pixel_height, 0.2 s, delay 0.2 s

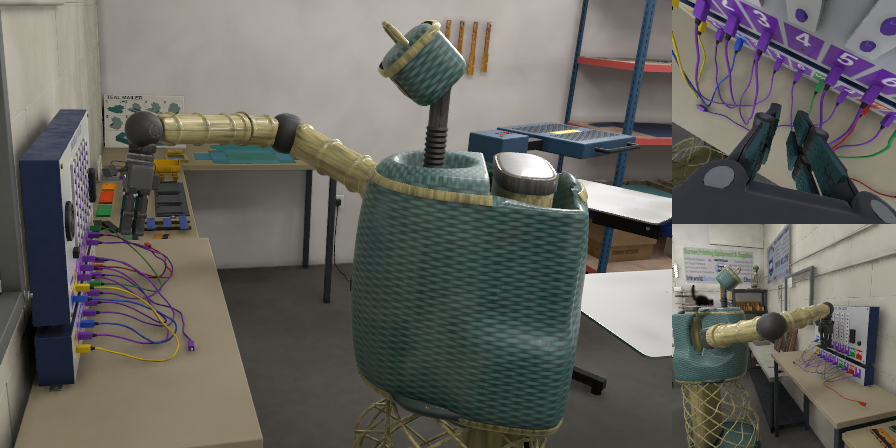R -455 500 1502, -8 96 -25, -44 19 88, 20. Base. Camera 694, 2 30 95, 100 -5 0

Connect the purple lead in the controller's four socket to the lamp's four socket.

R153237194508439504500 B500500500
